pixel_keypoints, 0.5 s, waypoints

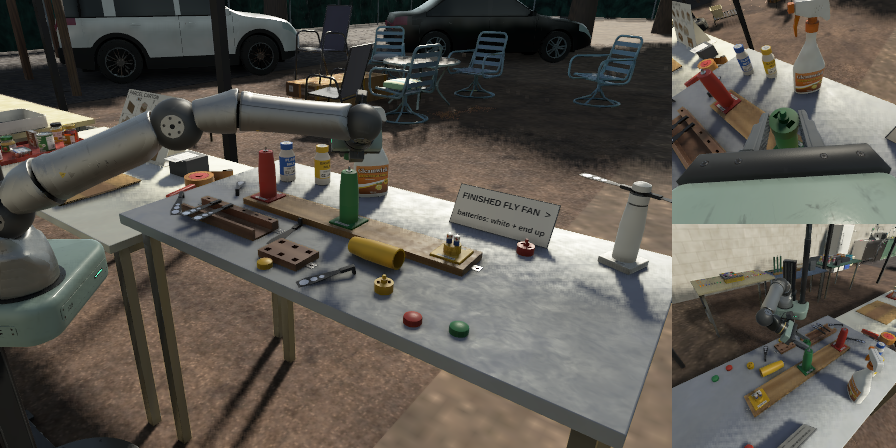R 39 -176 1248, -6 11 99, 100 0 7, 38. Base. Camera 566, 0 -91 -41

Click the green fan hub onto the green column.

R518381516502397515523396515 B500500500
